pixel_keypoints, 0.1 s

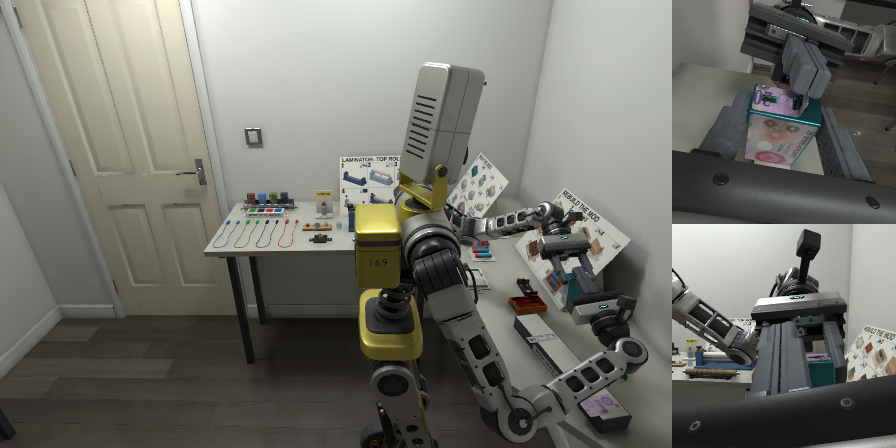R 591 119 958, -6 -75 66, 97 -21 -14, 0. L 606 135 986, 1 78 -62, -99 10 10, 54. Base. Camera 868, -4 -89 -45

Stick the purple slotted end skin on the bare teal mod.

R764639502734573501746571501 L721521500725580500752577501 B500500500
